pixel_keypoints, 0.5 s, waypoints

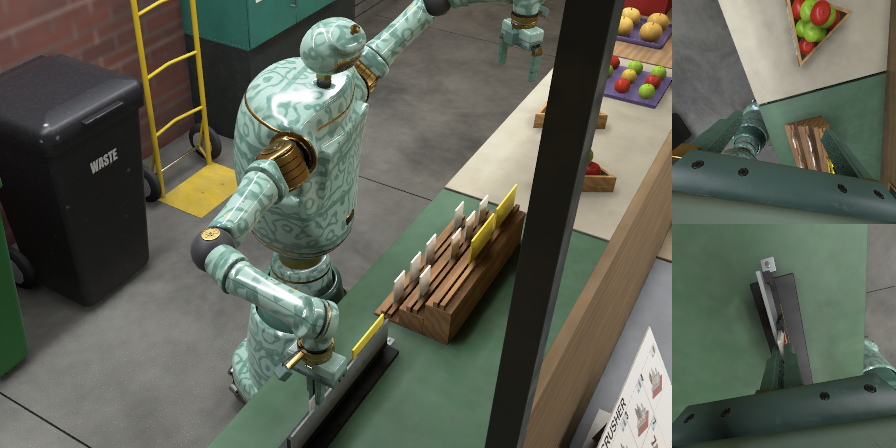R -38 341 1538, 0 80 59, -85 -31 42, 3. L 480 -414 2064, 0 80 60, 50 52 -70, 110. Base. Camera 1297, 0 -80 -60

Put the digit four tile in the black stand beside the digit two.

R479691500492764496468746505 L685202500
